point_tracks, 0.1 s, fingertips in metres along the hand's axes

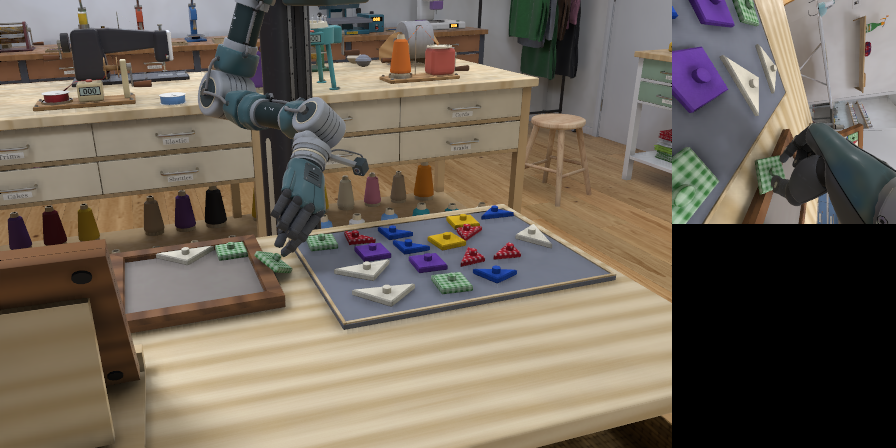R -84 34 1034, -51 85 13, 32 33 -89, 11, tips 15 28 124, 15 65 125, 6 44 74, -10 41 66, -21 39 60. Base. Camera 458, -2 -93 -36
0: (321.1, 180.4, 1.019)
1: (281.0, 240.3, 1.048)
2: (285.7, 247.1, 1.020)
3 thumb: (0.015, 0.028, 0.124)
4 index: (0.015, 0.065, 0.125)
5 middle: (0.006, 0.044, 0.074)
6 ring: (-0.010, 0.041, 0.066)
7 little: (-0.021, 0.039, 0.060)
base: (0.000, 0.000, 0.000)

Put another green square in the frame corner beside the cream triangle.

0: (320.2, 180.9, 1.019)
1: (280.1, 240.7, 1.048)
2: (284.9, 247.6, 1.020)
